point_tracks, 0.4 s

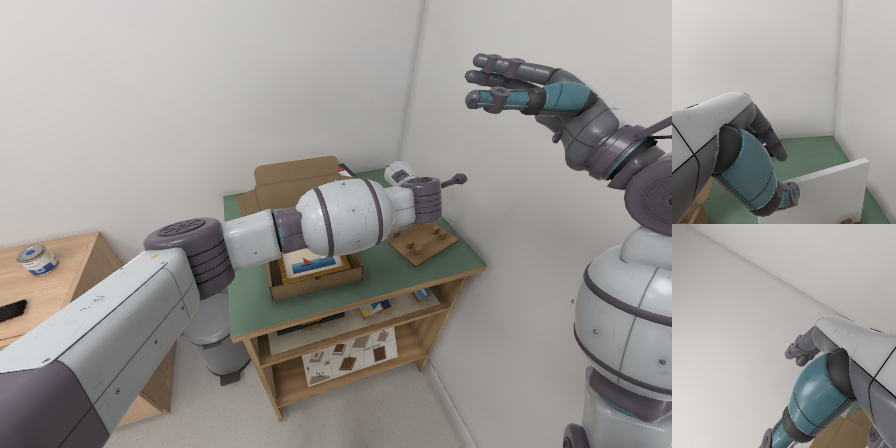R 201 -196 401, -93 -32 19, 36 -65 67, 119, tips 21 -14 152, 30 130 154, 6 130 155. L 203 -100 845, 30 24 92, 50 79 -37, 18, tips 22 -30 152, 23 -82 153, 9 -54 91. Base. Head -3 42. Camera 1547, 0 -74 -67
0: (574.5, 101.9, 0.378)
1: (478.9, 98.9, 0.354)
2: (481.3, 66.7, 0.448)
3: (0.021, -0.014, 0.152)
4: (0.030, 0.130, 0.154)
5: (0.006, 0.130, 0.155)
10: (401.0, 172.3, 0.734)
11: (408.7, 193.7, 0.838)
12: (401.0, 184.0, 0.852)
13: (0.022, -0.030, 0.152)
14: (0.023, -0.082, 0.153)
15: (0.009, -0.054, 0.091)
base: (0.000, 0.000, 0.000)
head: (-0.051, 0.732)

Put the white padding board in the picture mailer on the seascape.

0: (574.7, 102.2, 0.379)
1: (479.2, 99.2, 0.355)
2: (481.6, 66.9, 0.448)
10: (410.3, 171.6, 0.747)
11: (415.7, 190.6, 0.855)
12: (406.8, 178.9, 0.868)
13: (0.021, -0.027, 0.153)
14: (0.022, -0.090, 0.154)
15: (0.009, -0.054, 0.093)
